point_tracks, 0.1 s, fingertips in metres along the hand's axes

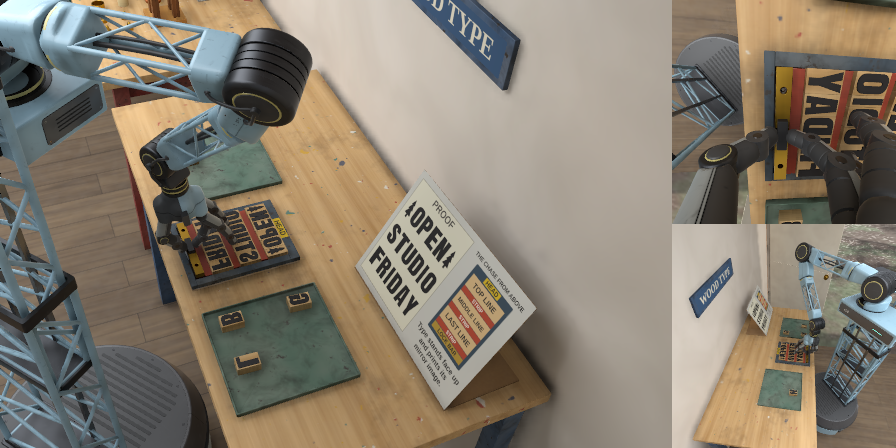R -344 42 1669, 2 68 74, 92 -30 25, 9, tips 0 -19 176, 30 95 176, 0 13 177, -30 95 176. Base. Camera 2139, 5 -71 -71
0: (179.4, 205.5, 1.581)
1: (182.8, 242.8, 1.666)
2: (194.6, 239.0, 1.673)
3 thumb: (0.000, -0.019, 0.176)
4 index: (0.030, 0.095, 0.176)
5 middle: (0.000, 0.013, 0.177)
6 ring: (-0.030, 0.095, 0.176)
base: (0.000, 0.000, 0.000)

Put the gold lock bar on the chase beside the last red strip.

0: (179.3, 205.9, 1.583)
1: (184.5, 242.6, 1.669)
2: (192.8, 240.0, 1.674)
3 thumb: (0.000, -0.009, 0.171)
5 middle: (0.000, -0.003, 0.171)
6 ring: (-0.030, 0.096, 0.176)
